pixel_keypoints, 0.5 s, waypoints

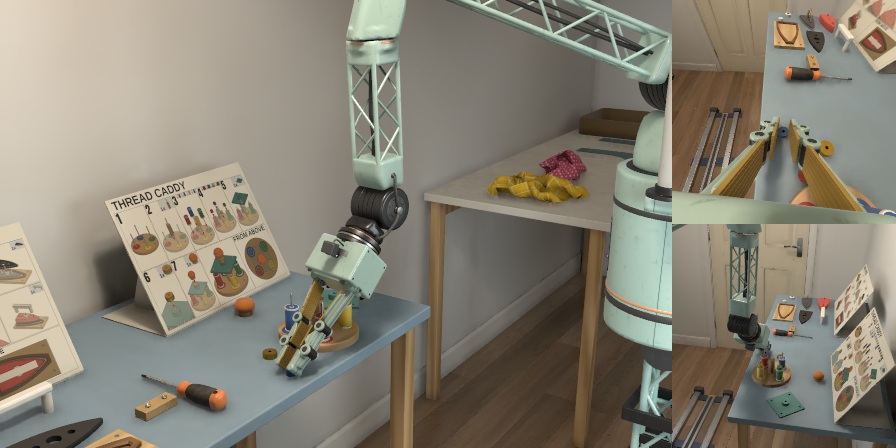R -79 247 1534, -48 83 -27, -71 -20 67, 20. Base. Camera 713, -1 -96 -29

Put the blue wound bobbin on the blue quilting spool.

R485575500463662499449656496 B500500500
